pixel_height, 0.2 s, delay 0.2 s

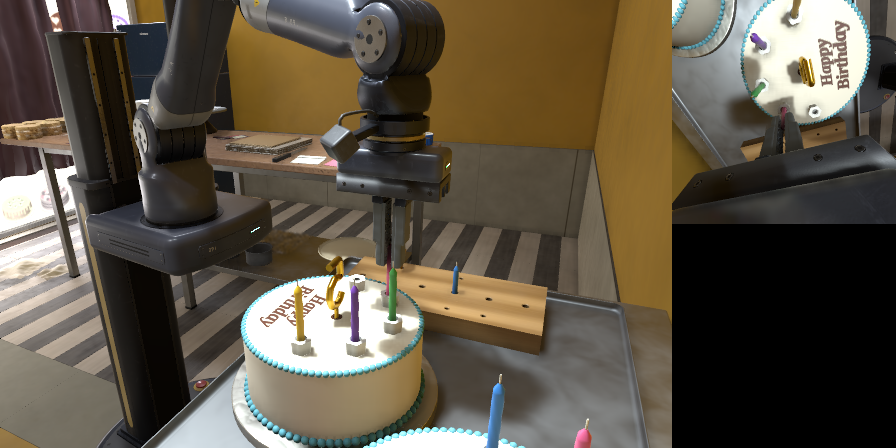R 56 213 474, -1 100 0, -90 -1 43, 7. Base. Camera 378, -1 35 94, 100 2 0

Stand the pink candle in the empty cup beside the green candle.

R389257160500500500498 B500500500
